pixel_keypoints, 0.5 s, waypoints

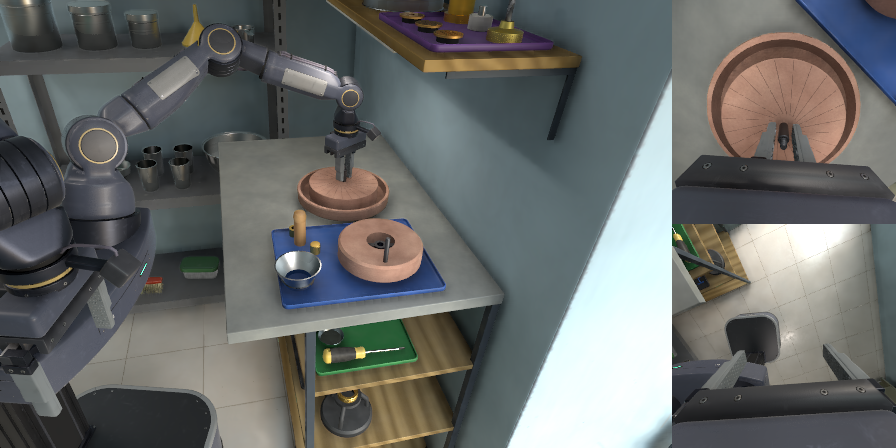R -291 151 514, -4 83 56, -5 56 -83, 110. L 22 -135 1240, -4 83 56, -71 37 -60, 22. Camera 653, 3 -83 -56

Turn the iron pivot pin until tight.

R209577500270636500210774500 L509362499510429496504419502
